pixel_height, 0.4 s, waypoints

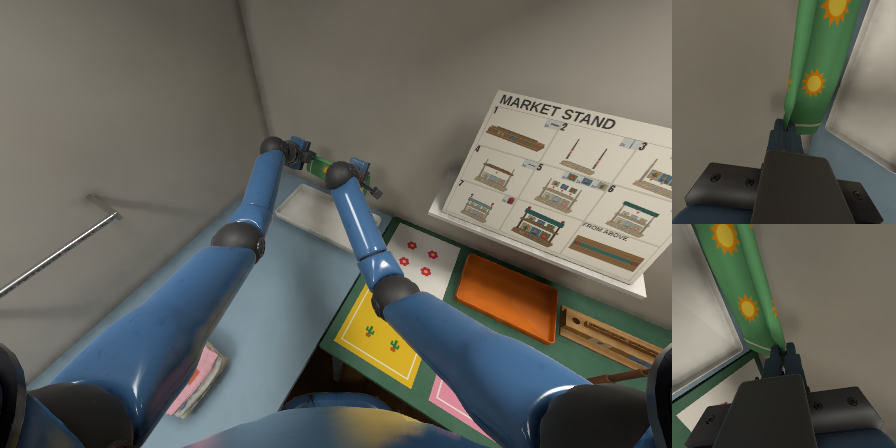R 92 575 660, 37 60 71, 35 -80 50, 9. L -89 576 767, 37 60 71, -35 80 -49, 4. Base. Head 0 52. Camera 856, 0 78 62, 100 0 0

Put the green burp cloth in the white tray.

R361195182500501500491 L312175182500500500496 B500500500 E500501
